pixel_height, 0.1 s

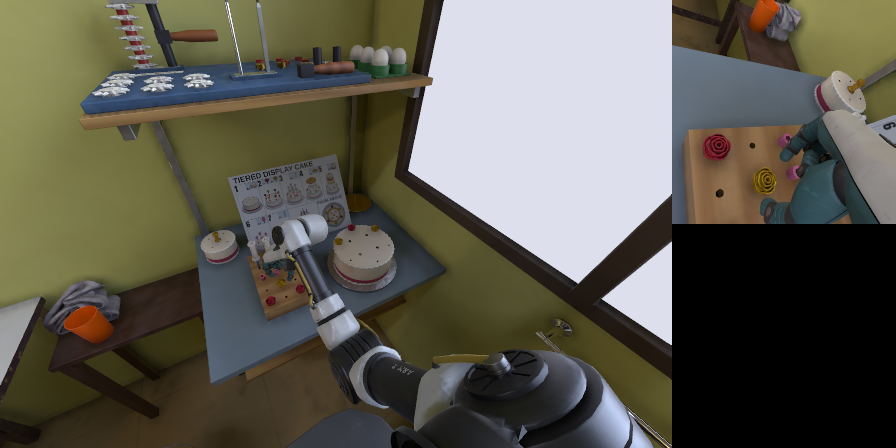R -169 608 472, 0 100 0, -97 0 23, 26, tips 15 18 124, 15 76 126, 6 44 74, -10 40 66, -21 39 60. Base. Head -32 40. Camera 699, 0 65 76, 100 0 0

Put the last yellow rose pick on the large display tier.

R279276087500498500500t500499500i500500500m500500500r500500500l500500500 B500500500
